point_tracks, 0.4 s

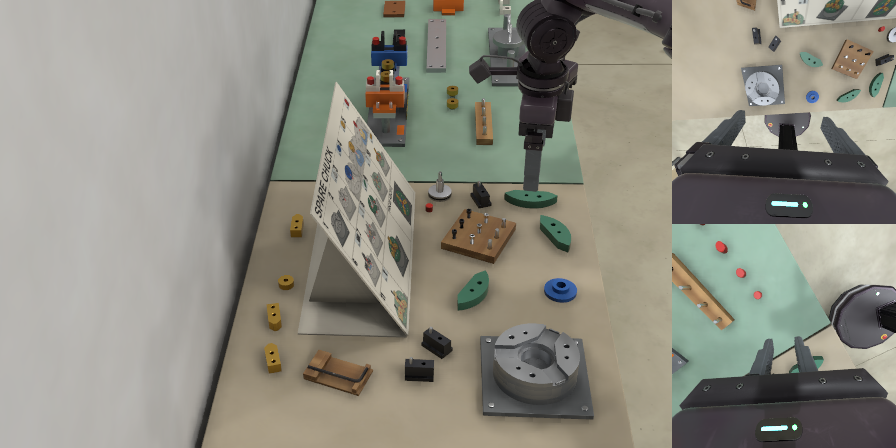R 426 -229 1965, 5 79 61, 81 33 -49, 30. L 293 -95 1403, 5 79 61, 25 -60 76, 110. Base. Camera 1161, -5 -79 -61
0: (547.2, 59.5, 1.892)
1: (530.9, 108.5, 1.977)
2: (553.1, 115.0, 1.953)
10: (540.1, 86.8, 1.331)
11: (537.7, 135.3, 1.453)
12: (529.8, 183.6, 1.354)
base: (0.000, 0.000, 0.000)

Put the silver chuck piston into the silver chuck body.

0: (546.4, 59.5, 1.891)
1: (530.4, 108.6, 1.977)
2: (552.6, 115.0, 1.952)
10: (539.2, 87.2, 1.330)
11: (537.0, 135.6, 1.453)
12: (529.0, 184.0, 1.354)
base: (0.070, 0.036, 0.091)
